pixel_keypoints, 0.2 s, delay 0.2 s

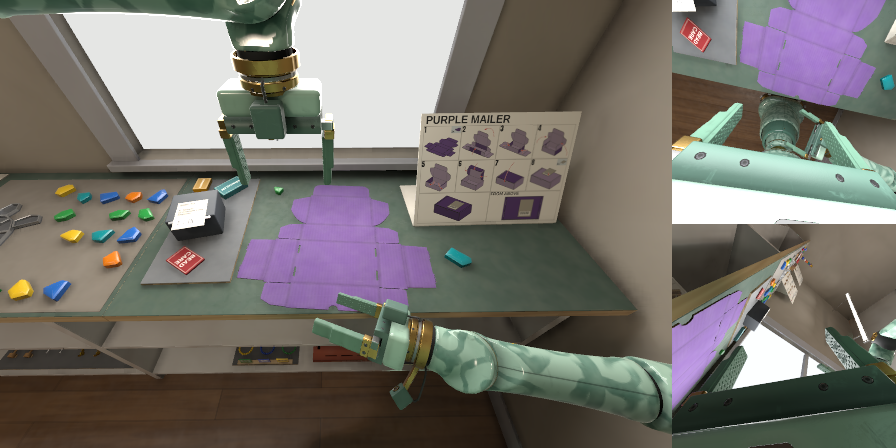R -3 147 423, -93 -24 27, -29 5 -95, 110. L -73 -72 369, 0 70 72, 100 0 0, 110. Base. Head 0 46. Camera 1336, 0 -69 -72

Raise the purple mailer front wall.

R575716479517647509508626547 L434291501 B500500500
